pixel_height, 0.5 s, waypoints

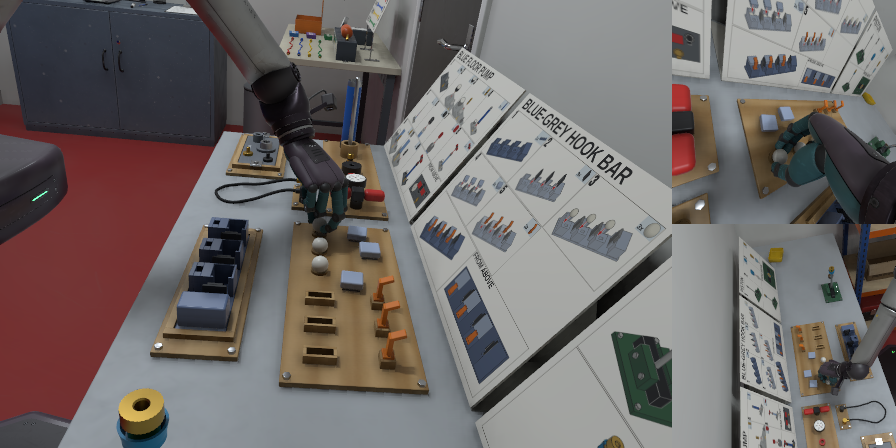R 17 398 762, 0 100 0, 73 0 -68, 19, tips 15 28 125, 23 61 126, 7 63 126, -10 40 63, -21 39 56. Camera 424, 5 47 88, 99 -10 0

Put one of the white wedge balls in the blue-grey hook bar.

R296195076500462500485t501507498i500498499m500496499r500501497l500501498
